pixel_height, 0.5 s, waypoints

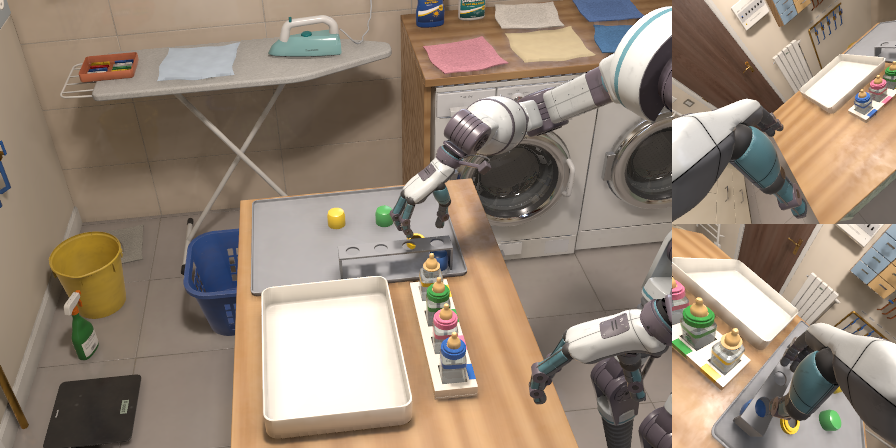R 141 1131 1476, 1 100 0, -96 1 -28, 60, tips 21 18 153, 30 98 155, 6 98 154. L 324 916 772, -1 100 0, 99 1 -13, 119, tips 21 14 152, 30 -130 154, 6 -130 154. Base. Camera 1268, -4 60 80, 100 6 0

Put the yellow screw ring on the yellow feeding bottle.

R417222078500488500501t500499499i500500500m500500500 L588388352500500500500 B500500500
